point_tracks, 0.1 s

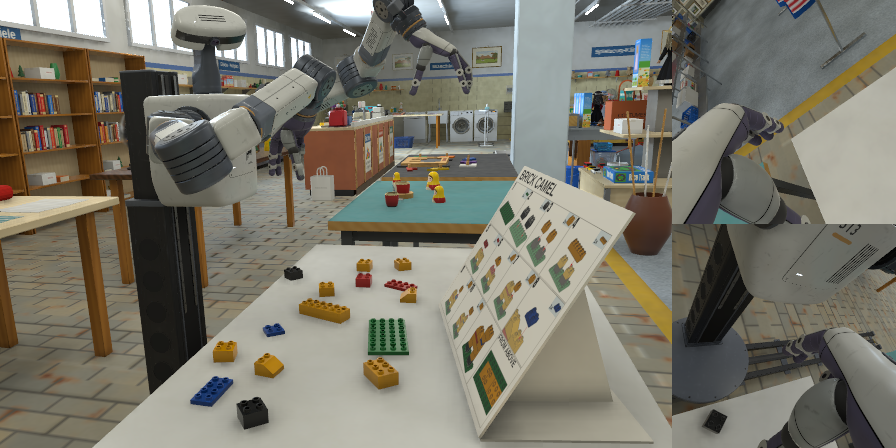R -107 -113 1186, 4 98 22, -54 -17 83, 96, tips 15 -12 123, 24 105 124, 6 106 125, -10 39 70, -22 39 62. L 233 -304 1221, 4 98 22, -97 -2 25, 96, tips 15 12 123, 21 -106 124, 4 -106 125, -13 -107 122, -28 -104 102. Base. Camera 383, -4 -98 -22
0: (283.1, 115.6, 1.160)
1: (298.9, 173.8, 1.138)
2: (274.4, 169.2, 1.234)
3: (0.015, -0.012, 0.123)
4: (0.024, 0.105, 0.124)
5: (0.006, 0.106, 0.125)
6: (-0.010, 0.039, 0.070)
7: (-0.022, 0.039, 0.062)
10: (438.8, 32.1, 1.195)
11: (412.7, 89.2, 1.235)
12: (465.0, 87.0, 1.206)
13: (0.015, 0.012, 0.123)
14: (0.021, -0.106, 0.124)
15: (0.004, -0.106, 0.125)
16: (-0.013, -0.107, 0.122)
17: (-0.028, -0.104, 0.102)
base: (0.000, 0.000, 0.000)

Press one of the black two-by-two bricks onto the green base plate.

0: (283.2, 117.8, 1.161)
1: (299.0, 176.0, 1.139)
2: (274.6, 171.2, 1.235)
4: (0.024, 0.106, 0.124)
5: (0.006, 0.105, 0.125)
6: (-0.010, 0.040, 0.066)
7: (-0.021, 0.039, 0.060)
